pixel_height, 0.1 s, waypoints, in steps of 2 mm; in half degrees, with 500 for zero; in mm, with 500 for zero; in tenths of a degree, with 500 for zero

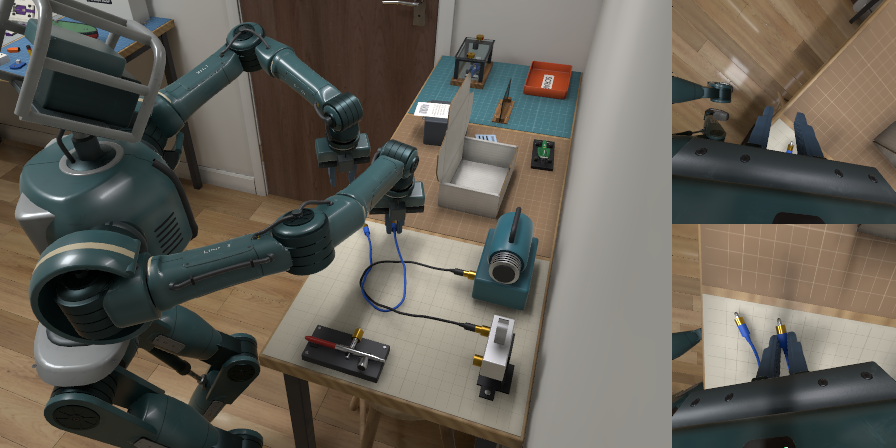R 94 795 929, 0 98 20, 100 0 1, 11. L -16 742 1039, -4 96 27, 99 0 15, 30. Base. Camera 1684, -3 64 77, 100 4 0

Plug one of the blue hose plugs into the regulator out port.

R400231470501552499489 L345184469501501500500 B500499500
